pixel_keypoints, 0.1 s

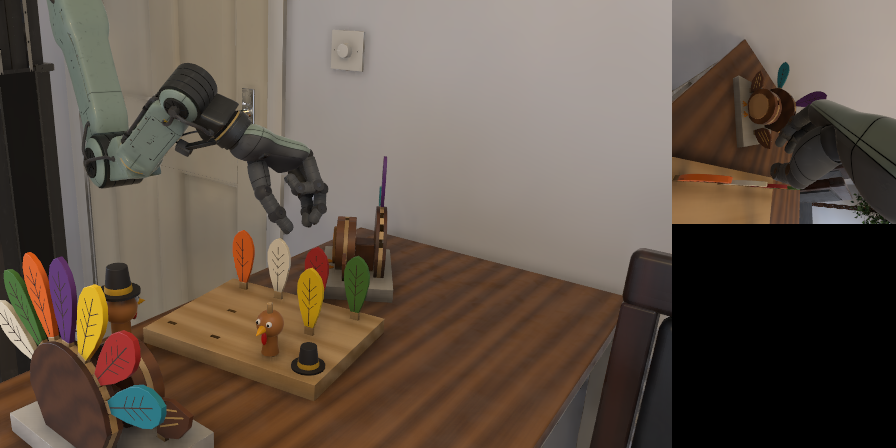R -63 -8 1052, 34 94 -3, 76 -25 60, 28, tips 19 33 149, 31 80 150, 8 80 150, -13 48 80. Camera 477, 4 -95 -32

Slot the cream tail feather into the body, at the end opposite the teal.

R420389490440494488461482493t500500500i500500500m500500500r500500500
